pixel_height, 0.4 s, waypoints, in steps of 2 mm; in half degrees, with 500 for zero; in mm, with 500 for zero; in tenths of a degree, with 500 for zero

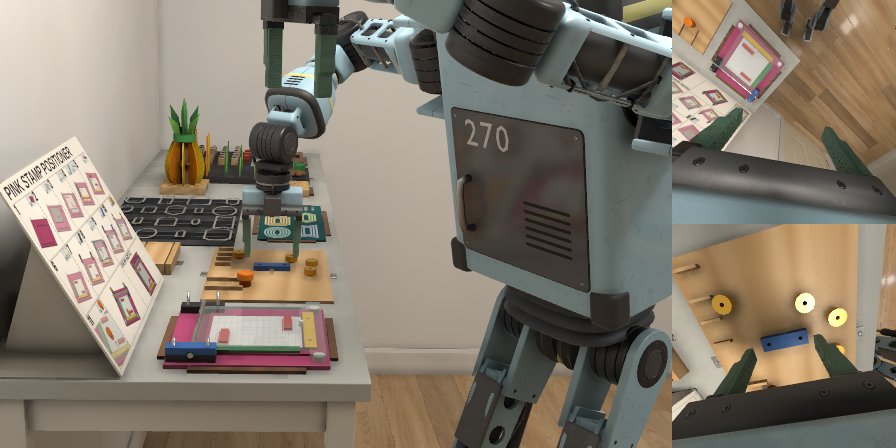R -106 460 1568, 0 100 0, 100 0 6, 80. L -45 97 1072, 0 100 0, 55 0 -84, 110. Base. Camera 1325, 1 25 97, 100 -4 0

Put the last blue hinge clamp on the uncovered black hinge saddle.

R271261420500501499500 L296082614 B500500500
